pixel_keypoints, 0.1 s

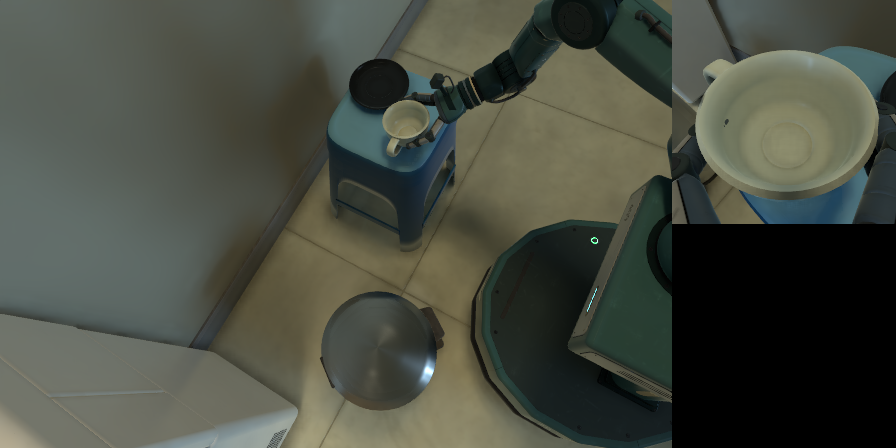R 149 -206 936, -82 37 44, -17 -89 43, 80, tips 0 -46 123, 10 50 124, -10 47 123. Camera 1357, -12 -33 -93

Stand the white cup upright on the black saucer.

R613287510562345519558297508t500528497i500479501m500475499
